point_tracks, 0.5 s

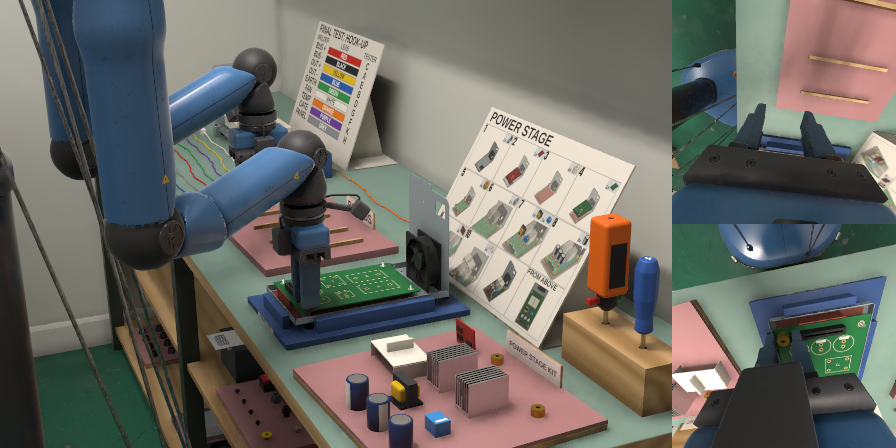R -45 110 1627, 3 94 34, -37 -30 88, 23. L -131 -49 1870, 3 94 33, 93 -14 33, 50. Base. Camera 704, -3 -94 -33
0: (302.6, 221.0, 1.587)
1: (310.5, 300.0, 1.608)
2: (300.8, 289.9, 1.646)
10: (256.9, 128.5, 1.831)
11: (279.3, 192.2, 1.882)
12: (241.2, 197.6, 1.859)
base: (0.000, 0.000, 0.000)

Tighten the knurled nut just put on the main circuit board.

0: (302.4, 223.4, 1.587)
1: (309.4, 300.6, 1.615)
2: (301.1, 294.1, 1.640)
10: (256.9, 128.5, 1.831)
11: (279.4, 192.2, 1.882)
12: (241.3, 197.6, 1.859)
